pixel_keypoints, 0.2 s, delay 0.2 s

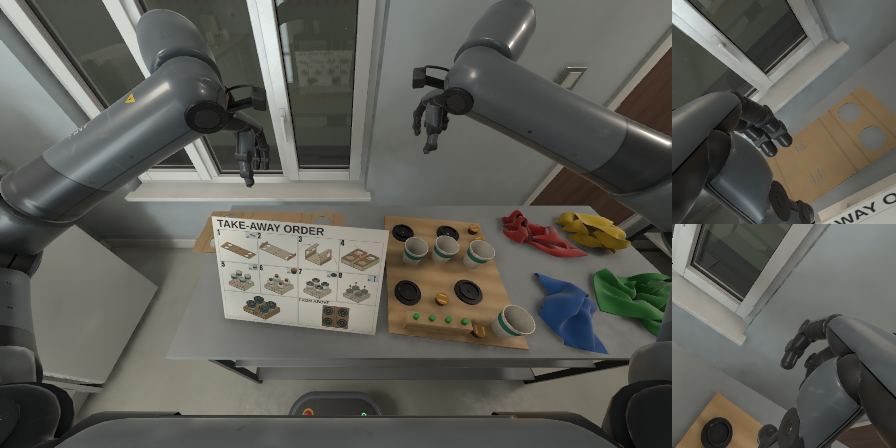R 201 -191 514, 0 66 75, 6 -75 66, 35, tips 17 9 117, 27 78 111, 6 44 75, -13 40 67. L -170 -113 473, -2 78 63, -5 62 -78, 58, tips 17 -8 124, 27 -83 125, 6 -84 125, -16 -83 121. Base. Head 0 49. Camera 655, 0 -66 -75

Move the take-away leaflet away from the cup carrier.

R578354686567428667566412647t500506492i500501499m500500499r500500499 L450377585451471554458455533t500491500i500508500m500509500r500508500 B500500500 E500500
